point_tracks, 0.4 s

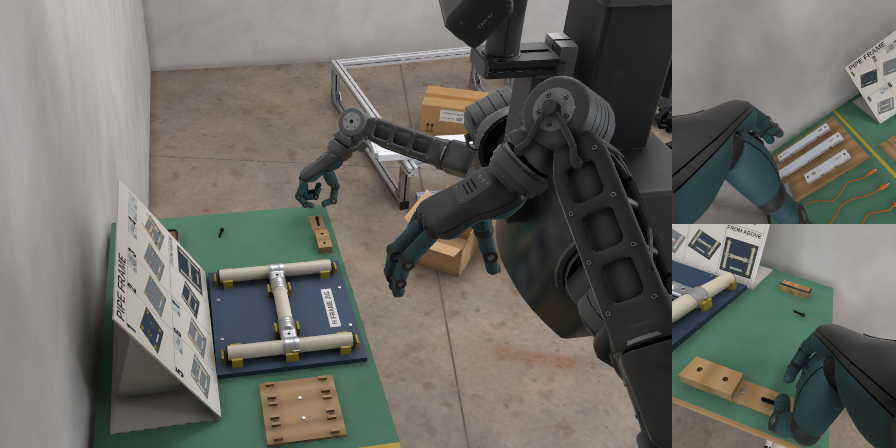R -43 -37 1870, 4 96 28, -99 8 -14, 7, tips 18 31 106, 18 63 108, 6 43 74, -10 40 66. L 124 52 889, -3 81 58, 99 -7 15, 96, tips 15 12 123, 21 -106 124, 4 -106 125, -13 -107 122. Base. Camera 1848, 2 -82 -58
0: (314.6, 158.9, 1.837)
1: (322.5, 207.3, 1.872)
2: (311.5, 208.2, 1.868)
3: (0.018, 0.031, 0.106)
4: (0.018, 0.063, 0.108)
5: (0.006, 0.043, 0.074)
6: (-0.010, 0.040, 0.066)
10: (455.2, 180.0, 0.819)
11: (491.2, 264.4, 0.898)
12: (393.7, 272.9, 0.880)
13: (0.015, 0.012, 0.123)
14: (0.021, -0.106, 0.124)
15: (0.004, -0.106, 0.125)
16: (-0.013, -0.107, 0.122)
base: (0.000, 0.000, 0.000)

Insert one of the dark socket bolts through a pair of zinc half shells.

0: (315.4, 167.8, 1.858)
1: (323.3, 215.5, 1.893)
2: (312.4, 216.4, 1.889)
5: (0.006, 0.043, 0.073)
10: (455.4, 180.1, 0.819)
11: (491.5, 264.6, 0.897)
12: (393.9, 273.1, 0.879)
